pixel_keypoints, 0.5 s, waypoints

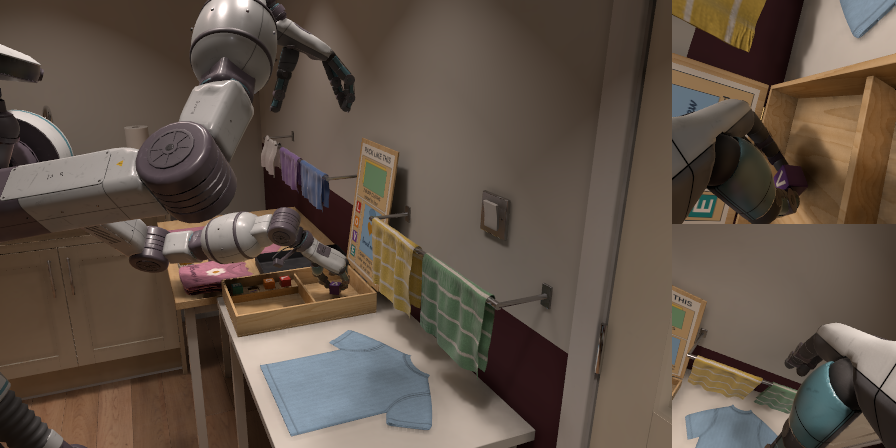R -52 -249 1169, 2 95 31, 99 -6 12, 119, tips 21 -14 152, 30 130 154, 6 130 155. L -4 179 1686, 14 67 73, -97 -6 24, 12, tips 21 -36 153, 23 -81 155, 9 -55 79. Base. Camera 1543, -1 -95 -31

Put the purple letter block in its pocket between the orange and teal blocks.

R472228500 L497552499493588498500588503t501487497i502513497m500500500 B500500500
